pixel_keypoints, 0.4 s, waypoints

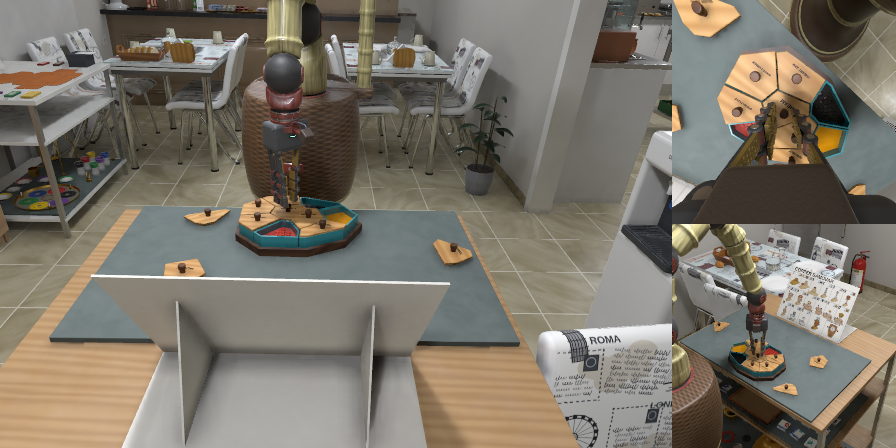R -115 -68 1135, -2 88 48, 75 -30 59, 24. Base. Camera 599, 3 -87 -48

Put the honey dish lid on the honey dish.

R391404402388487405405478409 B500500500
